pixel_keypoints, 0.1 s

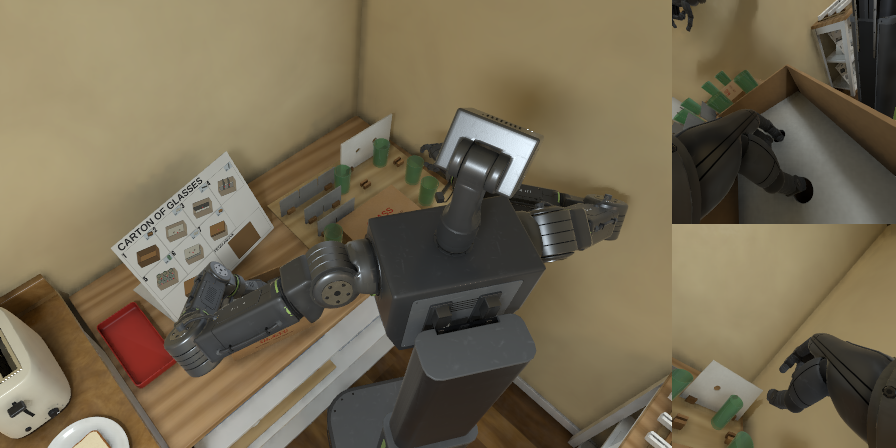R 248 -185 1385, -33 -9 94, -32 -93 -20, 15, tips 13 20 104, 13 59 105, 5 36 62, -8 34 56, -18 33 50. L -202 236 1382, 8 70 71, -91 34 -24, 35, tips 12 -6 105, 12 -69 105, 5 -38 53, -9 -36 47, -19 -35 42. Base. Camera 2173, 0 -59 -81

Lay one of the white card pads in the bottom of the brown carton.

R611397500589406499586392501t500499500i500500500m500500500r500500500l500500500 L421593517422636518435628515t501481498i502518498m500500500r500500500l500500500 B500500500
